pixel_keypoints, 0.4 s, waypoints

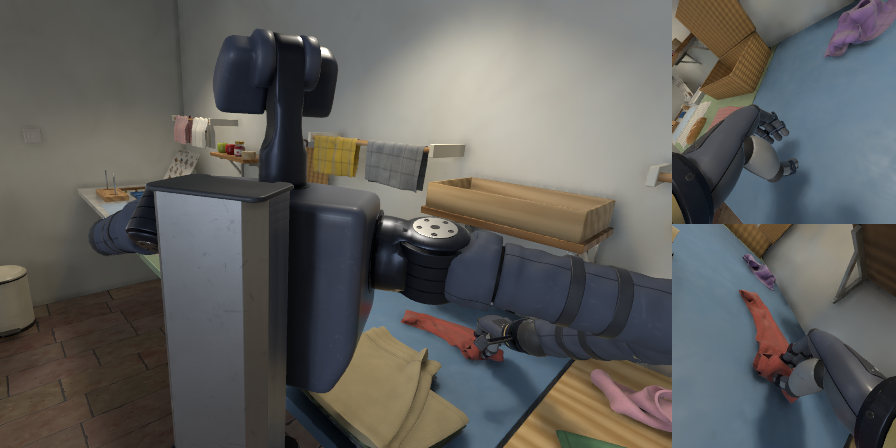R 366 312 921, 0 79 62, -14 -61 78, 6, tips 16 34 125, 21 55 126, 4 54 125, -13 49 122, -27 50 110. L -219 142 1136, -5 95 32, -16 30 -94, 38, tips 15 -20 124, 21 -73 125, 4 -73 125, -13 -74 121, -28 -76 109. Base. Camera 556, 5 -96 -27

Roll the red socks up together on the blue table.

R650627516646684504642675499t500503499i500498499m500499500r500500500l500501500 L428513500424574496433560504t500500500i500499500m500500500r500500500l500500500 B500500500
